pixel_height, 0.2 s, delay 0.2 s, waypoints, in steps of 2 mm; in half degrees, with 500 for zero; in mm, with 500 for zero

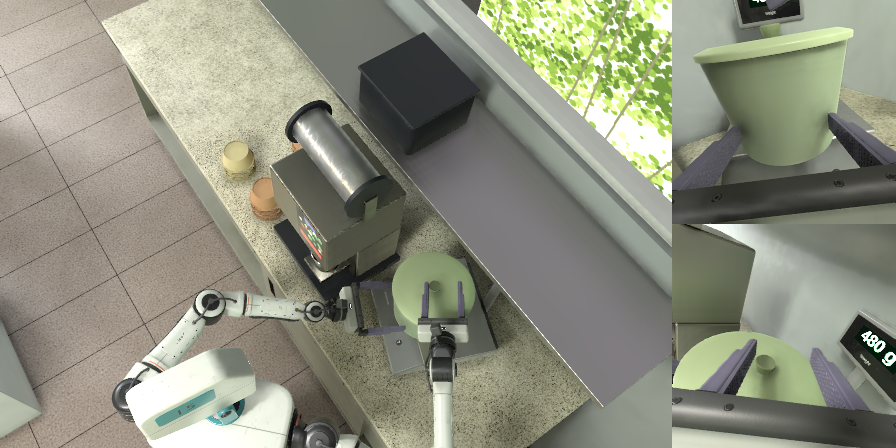R 315 1656 666, 12 25 96, 98 -21 -7, 80. L 200 1826 672, 96 22 14, 15 0 -99, 128. Camera 2799, 1 89 46, 100 -1 0

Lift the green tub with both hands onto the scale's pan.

R433284552497508524500 L396306486500499499500
